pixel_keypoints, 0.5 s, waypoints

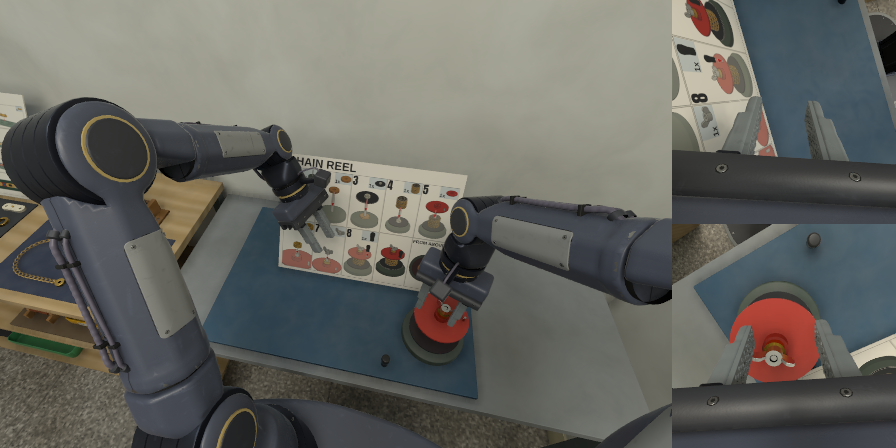R 190 162 600, -9 75 65, -83 -42 37, 52. L -29 34 687, 43 77 47, -53 63 -56, 38. Base. Camera 728, 0 -66 -75

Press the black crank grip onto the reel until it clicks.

R566594552579663539550673480 L459454500478535501493509500 B500500500
